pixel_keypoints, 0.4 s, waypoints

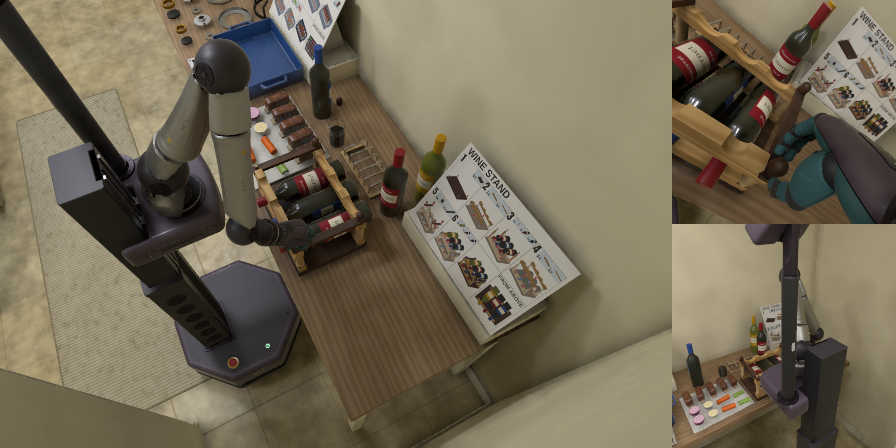R -110 52 1192, 2 48 88, 90 -40 20, 28, tips 15 25 124, 24 68 125, 6 68 126, -10 42 57, -22 41 52. Base. Camera 1255, -2 -49 -87

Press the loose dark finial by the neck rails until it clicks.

R451492481447532482466519483t500498500i500502500m500502500r500499505l501498507 B500500500
